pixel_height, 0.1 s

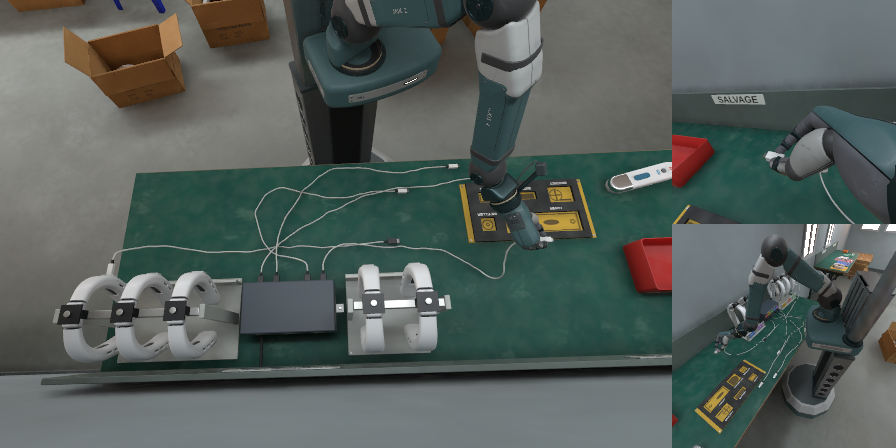R 465 800 238, 74 67 -4, -4 -1 -100, 1, tips 16 35 124, 16 57 126, 6 45 63. Base. Camera 989, -3 94 33, 100 3 0

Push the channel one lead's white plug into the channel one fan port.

R521232189500505501499t503520492i504478491m500500500 B500500500
